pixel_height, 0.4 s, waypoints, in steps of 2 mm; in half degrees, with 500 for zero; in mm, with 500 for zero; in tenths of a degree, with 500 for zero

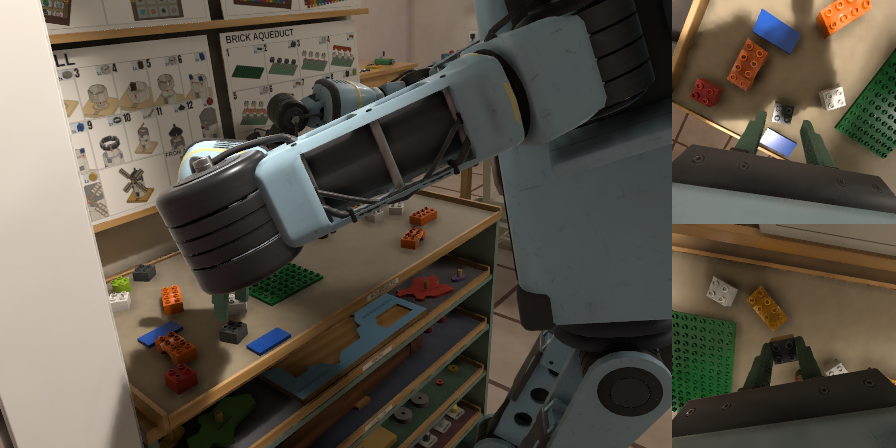R -141 426 1139, -16 99 6, 34 0 94, 31. L -180 429 744, -16 98 7, 40 -1 92, 47. Base. Camera 1305, -2 38 92, 100 5 0

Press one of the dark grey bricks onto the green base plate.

R248233438500538501470 L231301438 B500500500
